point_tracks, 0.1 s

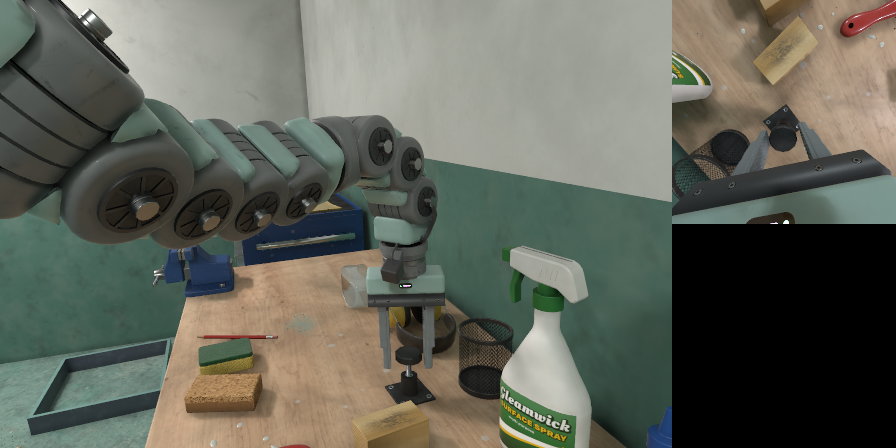R 111 208 688, 7 97 24, -99 4 12, 51. Base. Camera 434, -7 -97 -23
0: (403.9, 284.7, 0.660)
1: (429.6, 356.9, 0.684)
2: (383.6, 357.2, 0.692)
base: (0.000, 0.000, 0.000)

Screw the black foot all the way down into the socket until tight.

0: (404.4, 283.2, 0.659)
1: (426.7, 350.3, 0.699)
2: (386.3, 361.1, 0.676)
